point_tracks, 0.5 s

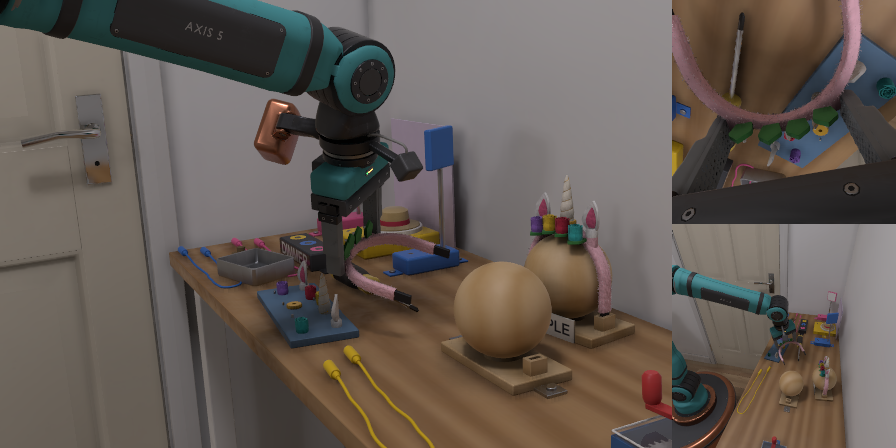R 23 27 1012, 5 87 49, -49 45 -75, 84. Base. Camera 352, -6 -97 -23
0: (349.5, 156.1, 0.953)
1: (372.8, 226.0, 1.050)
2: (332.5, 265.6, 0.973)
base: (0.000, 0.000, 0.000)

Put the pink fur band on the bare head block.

0: (320.0, 167.9, 0.884)
1: (361.0, 239.1, 0.975)
2: (297.5, 274.6, 0.930)
